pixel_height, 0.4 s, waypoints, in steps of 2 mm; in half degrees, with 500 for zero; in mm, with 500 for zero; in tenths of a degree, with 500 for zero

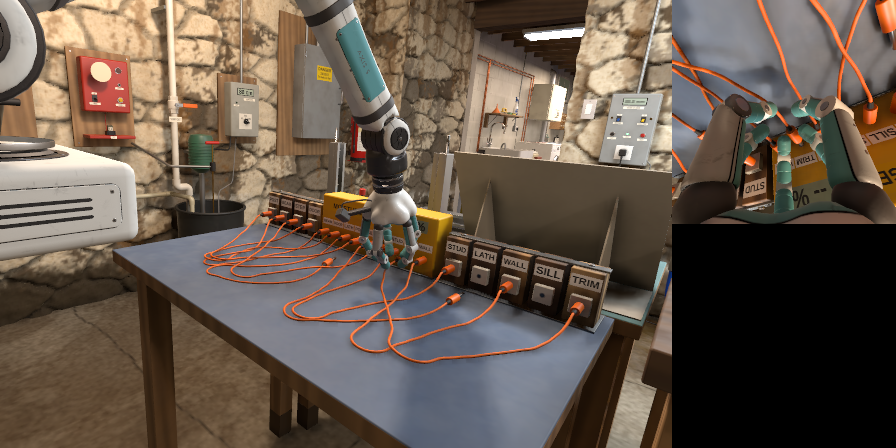R 131 262 793, 16 97 18, 54 -24 81, 38, tips 0 -27 146, 26 -8 147, 16 22 147, -16 22 147, -26 -9 147. Base. Camera 1074, 1 24 97, 100 -6 0

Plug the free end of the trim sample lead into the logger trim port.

R389261400505511499477t500513500i488504500m492490500r508490500l513504500 B500500500
